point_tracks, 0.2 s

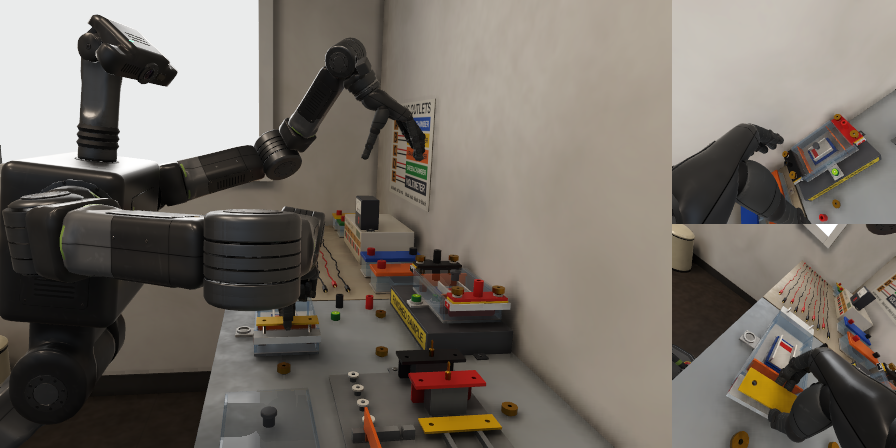R -91 176 940, -5 97 22, -10 -22 97, 29, tips 15 25 124, 24 68 126, 7 69 125, -10 43 56, -22 42 51. L 121 -149 1064, -2 98 19, -99 0 -13, 96, tips 15 12 123, 21 -106 124, 4 -106 125, -13 -107 122, -28 -104 102. Base. Camera 442, 3 -98 -19
0: (288.4, 255.4, 0.914)
1: (286.7, 321.9, 0.916)
2: (286.4, 311.4, 0.963)
3: (0.015, 0.025, 0.124)
4: (0.024, 0.068, 0.126)
5: (0.007, 0.069, 0.125)
6: (-0.010, 0.043, 0.056)
7: (-0.022, 0.042, 0.051)
10: (394.4, 95.6, 1.041)
11: (365.1, 153.0, 1.056)
12: (418.1, 153.9, 1.072)
13: (0.015, 0.012, 0.123)
14: (0.021, -0.106, 0.124)
15: (0.004, -0.106, 0.125)
16: (-0.013, -0.107, 0.122)
17: (-0.028, -0.104, 0.102)
base: (0.000, 0.000, 0.000)

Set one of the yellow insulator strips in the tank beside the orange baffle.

0: (288.4, 261.1, 0.916)
1: (286.7, 325.7, 0.926)
2: (286.5, 318.3, 0.959)
3: (0.017, 0.046, 0.118)
4: (0.023, 0.056, 0.123)
5: (0.006, 0.060, 0.122)
6: (-0.011, 0.043, 0.056)
7: (-0.021, 0.042, 0.050)
10: (394.5, 95.7, 1.041)
11: (365.1, 153.0, 1.057)
12: (418.1, 154.0, 1.072)
